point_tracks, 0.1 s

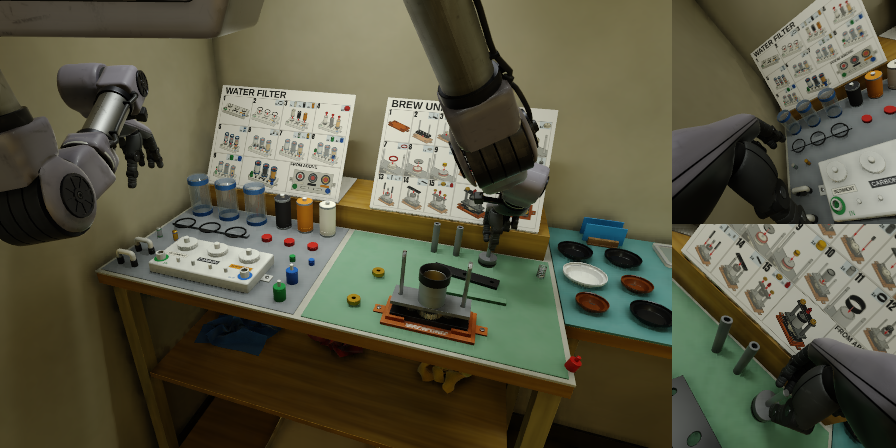R 366 40 1011, -1 89 47, 16 -46 88, 22, tips 15 28 124, 22 66 126, 5 65 125, -11 40 66, -27 38 59. L -411 -111 917, -1 88 47, -3 47 -88, 96, tips 15 12 123, 26 -105 124, 5 -106 125, -16 -106 122, -40 -102 103. Base. Camera 569, 1 -88 -47
0: (499.8, 193.3, 0.955)
1: (491.7, 244.4, 0.992)
2: (488.8, 235.6, 1.029)
3: (0.015, 0.028, 0.124)
4: (0.022, 0.066, 0.126)
5: (0.005, 0.065, 0.125)
6: (-0.011, 0.040, 0.066)
7: (-0.027, 0.038, 0.059)
10: (131.2, 114.9, 0.861)
11: (131.1, 181.4, 0.865)
12: (154.1, 161.8, 0.968)
13: (0.015, 0.012, 0.123)
14: (0.026, -0.105, 0.124)
15: (0.005, -0.106, 0.125)
16: (-0.016, -0.106, 0.122)
17: (-0.040, -0.102, 0.103)
base: (0.000, 0.000, 0.000)

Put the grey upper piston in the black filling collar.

0: (499.9, 193.5, 0.955)
1: (491.8, 244.5, 0.993)
2: (489.0, 236.0, 1.029)
3: (0.015, 0.029, 0.124)
4: (0.022, 0.065, 0.125)
5: (0.005, 0.064, 0.125)
6: (-0.012, 0.040, 0.065)
10: (131.2, 115.1, 0.861)
11: (131.2, 181.5, 0.866)
12: (154.1, 162.0, 0.968)
